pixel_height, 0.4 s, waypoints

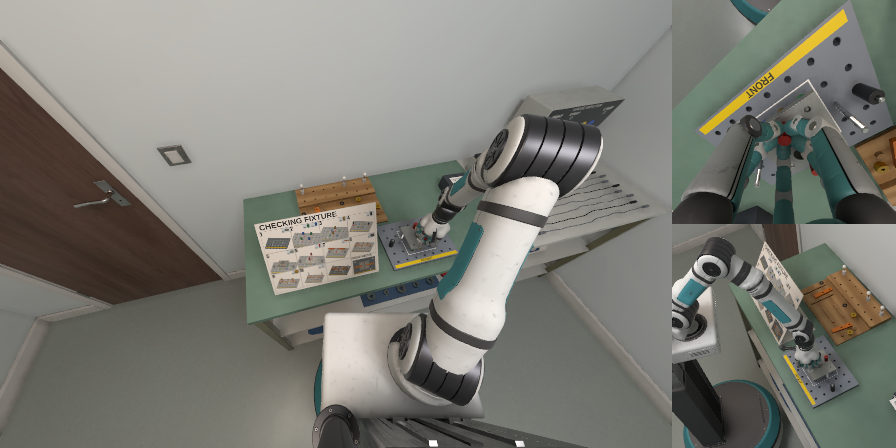R 364 777 487, -2 100 4, -24 -4 97, 10, tips 0 -12 146, 13 -4 146, 8 11 145, -8 10 146, -12 -4 145. Base. Camera 861, 0 81 59, 100 0 0

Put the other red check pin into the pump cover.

R424239079500500500490t500518488i476508483m487481485r516479481l521507485
